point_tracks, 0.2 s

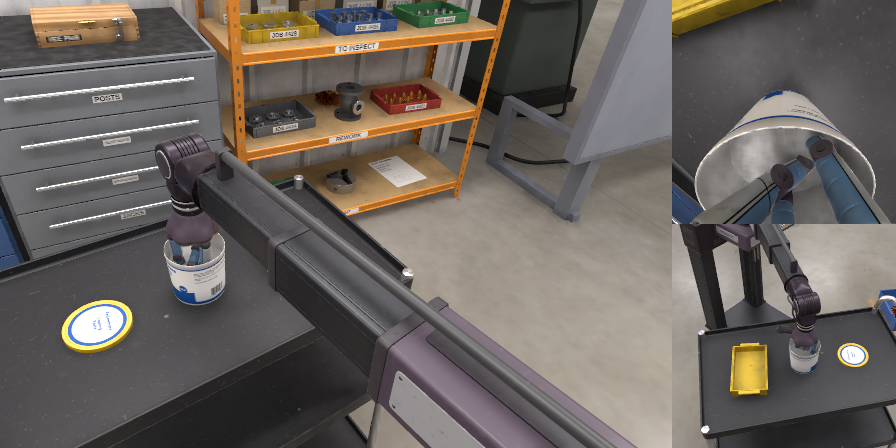R -265 88 949, -7 79 61, -29 57 -77, 36, tips 0 34 130, 18 14 157, -19 8 156. Camera 1561, 7 -79 -61
0: (191.1, 219.0, 0.876)
1: (204.9, 259.5, 0.971)
2: (190.2, 278.0, 0.928)
3: (0.000, 0.034, 0.130)
4: (0.018, 0.014, 0.157)
5: (-0.019, 0.008, 0.156)

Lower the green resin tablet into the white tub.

0: (191.6, 221.7, 0.880)
1: (203.4, 264.2, 0.969)
2: (192.6, 277.8, 0.937)
4: (-0.010, 0.005, 0.146)
5: (0.005, 0.007, 0.149)
